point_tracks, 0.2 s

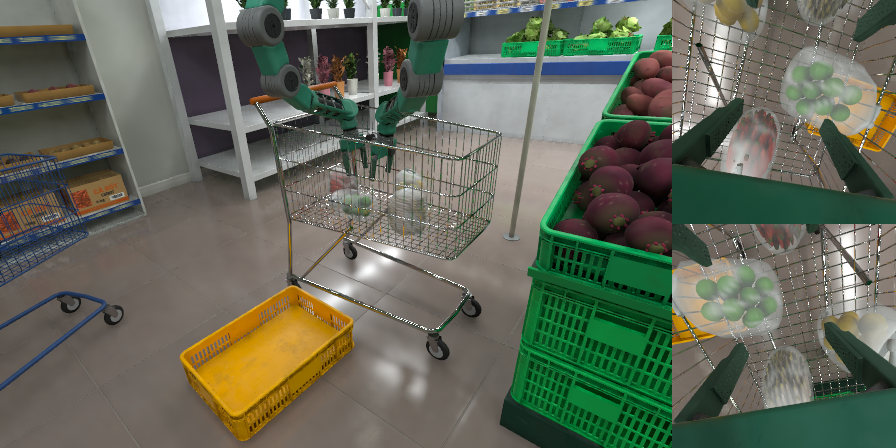R 182 -207 1521, -6 83 55, 65 -39 66, 104. L 91 -236 1591, 20 92 34, -65 38 -66, 104. Base. Camera 1220, -7 -89 -45
0: (383.1, 144.7, 1.455)
1: (370.5, 177.1, 1.480)
2: (387.7, 168.1, 1.561)
10: (351.0, 140.3, 1.551)
11: (347.2, 172.4, 1.551)
12: (364.9, 164.1, 1.632)
base: (0.000, 0.000, 0.000)

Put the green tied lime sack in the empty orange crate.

0: (383.0, 145.7, 1.445)
1: (372.5, 176.8, 1.479)
2: (384.4, 171.4, 1.535)
10: (347.0, 140.8, 1.558)
11: (345.1, 171.2, 1.567)
12: (357.8, 166.5, 1.622)
